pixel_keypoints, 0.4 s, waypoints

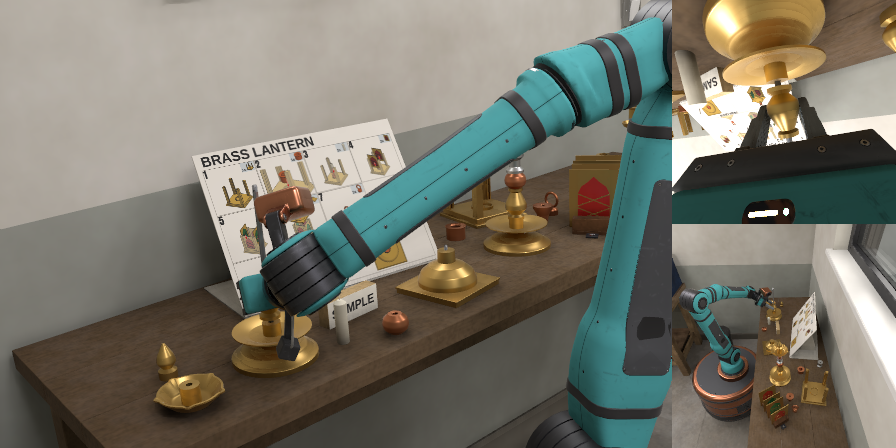R -100 108 1129, -28 22 94, -93 19 -32, 40. Camera 516, -9 -95 -29

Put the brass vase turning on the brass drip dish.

R450600501439613496426618507
